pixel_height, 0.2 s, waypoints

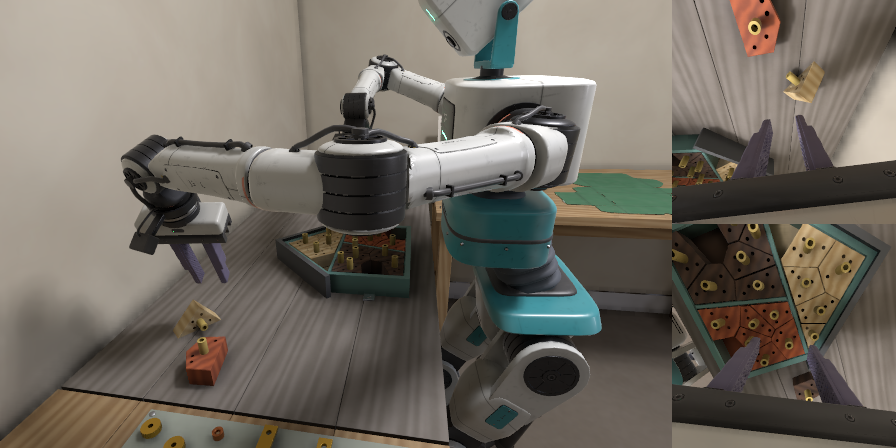R 42 343 919, -1 100 0, -78 0 62, 72. L -244 340 603, 1 90 43, -100 -1 3, 36. Base. Camera 452, -2 38 92, 100 4 0

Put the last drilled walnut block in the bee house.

R358203108500491499500 L206279106520471502500 B500500500
